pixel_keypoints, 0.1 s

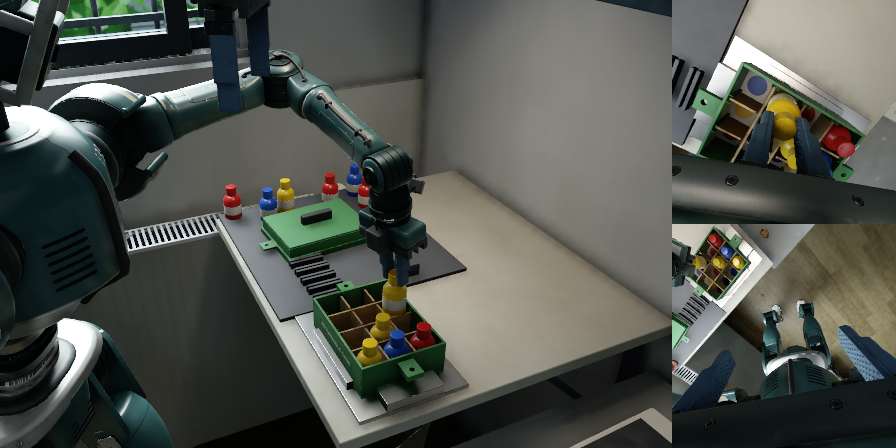R -93 -148 640, 1 87 49, -13 49 -86, 110. L 102 87 1067, 11 81 57, 67 36 -65, 23. Base. Camera 1597, -1 -87 -49

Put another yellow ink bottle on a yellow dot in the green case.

R400118500 L554505510565595511550582508 B500500500
